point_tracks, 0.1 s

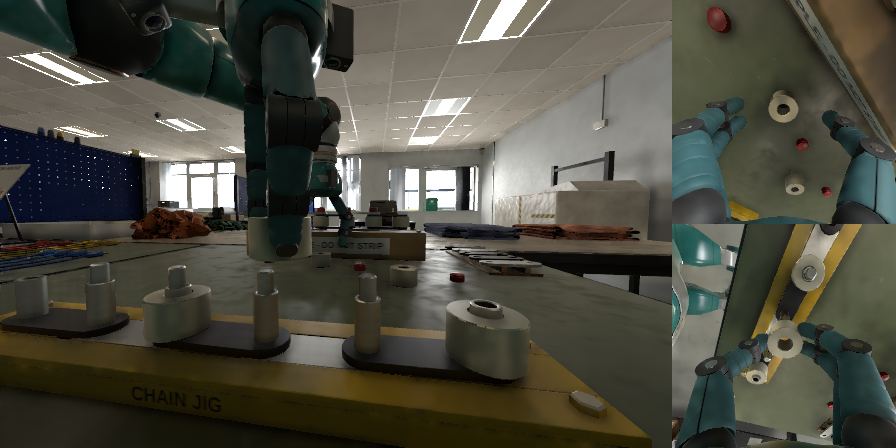R -34 -1 147, 0 100 5, -33 -5 94, 30, tips 0 -24 145, 12 22 146, -12 23 146. L -29 33 461, -1 100 5, 81 -2 59, 86, tips 0 52 145, 12 -51 146, -12 -51 146. Base. Camera 102, 0 -100 -5
0: (277.2, 18.1, 0.140)
1: (284.5, 223.2, 0.123)
2: (275.8, 219.6, 0.170)
3: (0.000, -0.024, 0.145)
4: (0.012, 0.022, 0.146)
5: (-0.012, 0.023, 0.146)
10: (320.5, 177.9, 0.455)
11: (341.8, 238.6, 0.492)
12: (295.3, 242.1, 0.430)
13: (0.000, 0.052, 0.145)
14: (0.012, -0.051, 0.146)
15: (-0.012, -0.051, 0.146)
base: (0.000, 0.000, 0.000)

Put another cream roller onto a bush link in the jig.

0: (263.8, 22.4, 0.138)
1: (267.2, 230.1, 0.128)
2: (264.3, 225.9, 0.161)
3: (0.000, -0.012, 0.141)
4: (0.012, 0.013, 0.143)
5: (-0.012, 0.014, 0.143)
10: (320.6, 178.1, 0.455)
11: (341.8, 238.7, 0.492)
12: (295.5, 242.3, 0.430)
14: (0.012, -0.051, 0.147)
